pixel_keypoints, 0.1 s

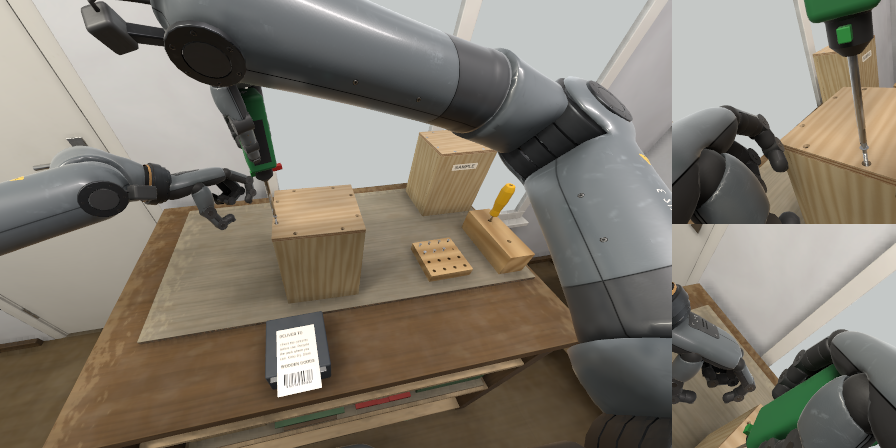R -129 -117 366, 6 70 71, -42 -63 65, 35, tips 17 22 123, 26 73 125, 6 74 124, -15 73 121. L -192 -26 500, 46 62 64, -41 78 -47, 20, tips 17 -21 108, 26 -72 109, 6 -44 75, -13 -40 67. Base. Head -8 43. Camera 574, 0 -73 -68

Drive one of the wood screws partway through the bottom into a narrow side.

R380232494415388508410372483t506546479i498471490m500484495r501493498 L357411500400489503410471497t500500500i500500500m500500500r500500500 B500500500
